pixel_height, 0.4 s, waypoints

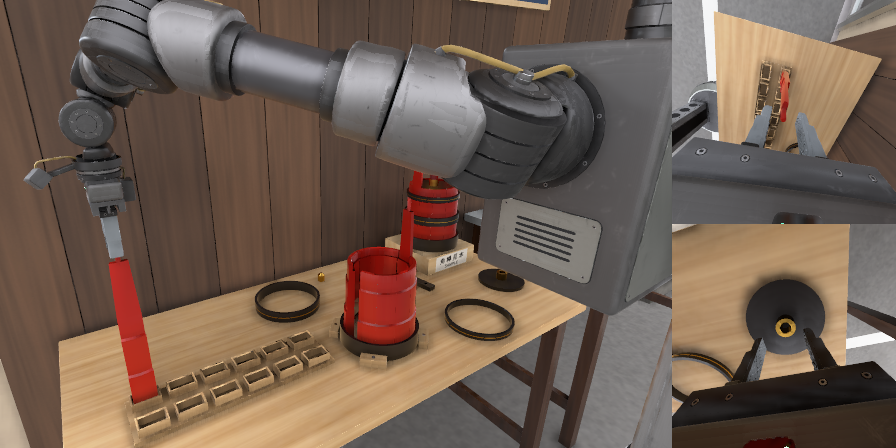R 522 554 1177, 0 100 0, 84 0 55, 54. L -381 281 656, 0 100 -1, -55 0 84, 35. Base. Camera 631, 0 35 94, 100 0 0

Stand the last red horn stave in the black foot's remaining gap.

R503259076 L119273296501500500500
